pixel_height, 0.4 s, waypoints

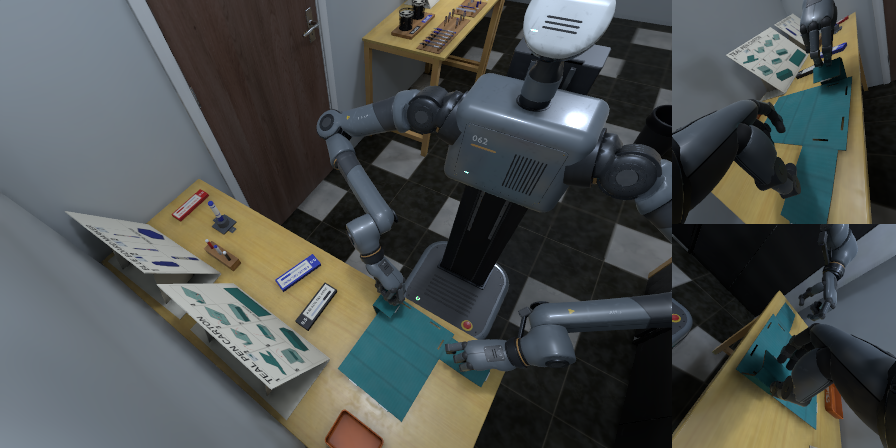R 53 927 402, -15 97 -20, 77 -1 -64, 29, tips 17 25 123, 26 71 125, 6 70 124, -13 41 59. L 237 945 227, -23 97 7, 97 22 4, 31, tips 17 -13 112, 27 -77 109, 6 -44 75, -13 -40 67. Base. Camera 1021, -8 81 58, 99 10 0

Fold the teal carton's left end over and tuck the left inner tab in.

R387299114498548480554t499471500i502528500m500529500r500500507 L471360072497522500494t501494497i500505499m500500498r500500499
